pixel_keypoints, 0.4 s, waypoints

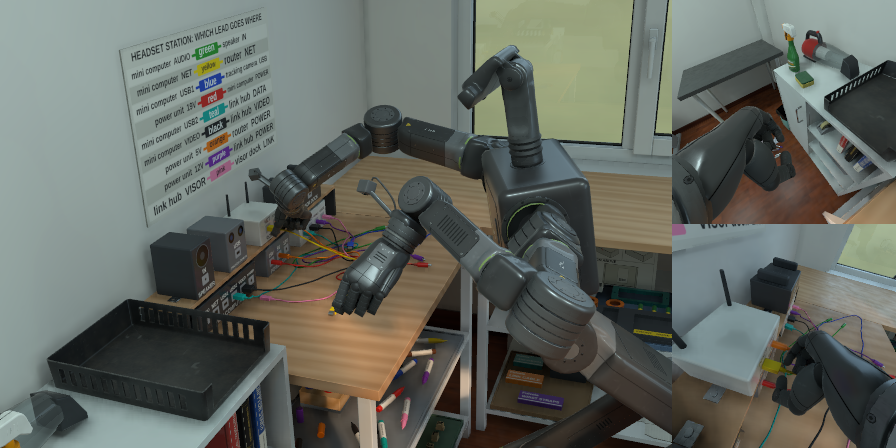R -144 22 2026, -34 78 53, 42 -38 82, 8, tips 17 31 107, 18 64 108, 6 44 72, -10 40 65, -21 39 59. L 21 143 1333, -29 77 57, 56 -35 75, 7, tips 17 -31 107, 18 -62 108, 6 -43 74, -10 -40 66, -22 -39 60. Base. Camera 907, -6 -92 -38

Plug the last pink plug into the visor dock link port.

R465442490449501491452496488t500500499i500499500m500500502r500500500l500500500 L533545500515620499508628501t500500500i500500500m500500500r500500500l500500500 B500500500
